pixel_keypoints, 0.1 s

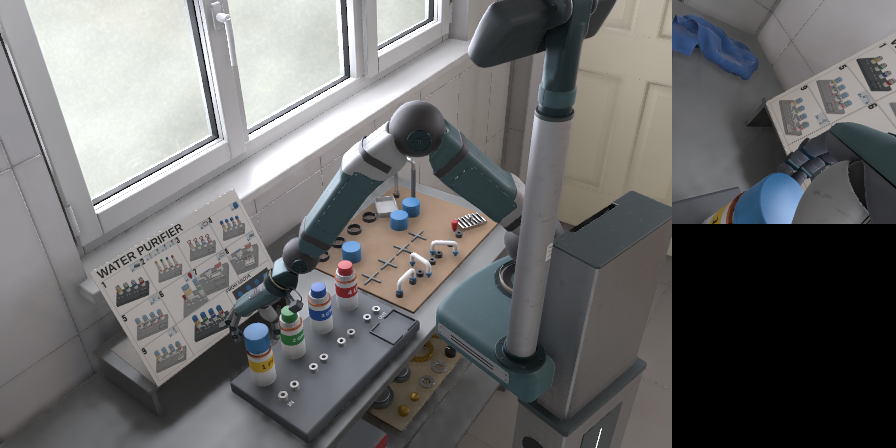R -175 244 1411, 5 82 57, -100 2 5, 69, tips 15 5 124, 21 88 126, 4 89 126. Base. Camera 1166, -6 -82 -57

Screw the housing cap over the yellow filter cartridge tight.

R414599497434661499397660496t500500500i500500500m500501500 B500500500
